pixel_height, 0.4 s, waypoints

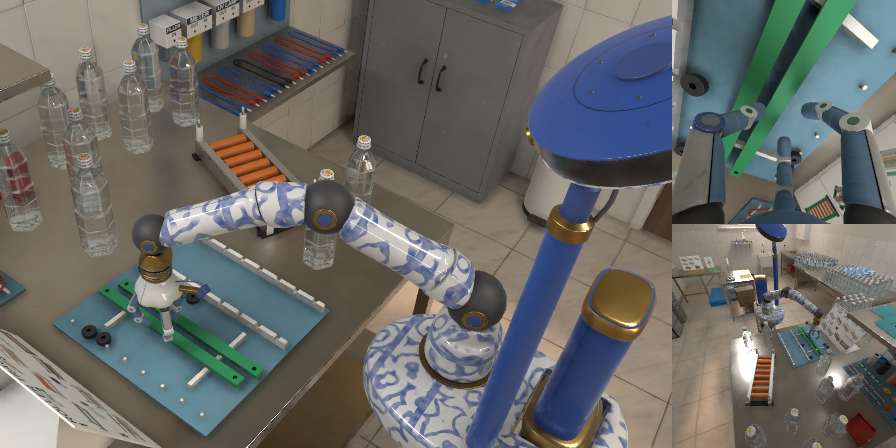R -258 1132 943, 0 100 0, -57 0 -82, 47, tips 0 -32 146, 27 15 146, -27 16 146. Base. Camera 1200, 6 66 75, 100 -9 0

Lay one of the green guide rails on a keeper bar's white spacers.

R161332040500500500499t500500500i500500500m500499500 B500500500
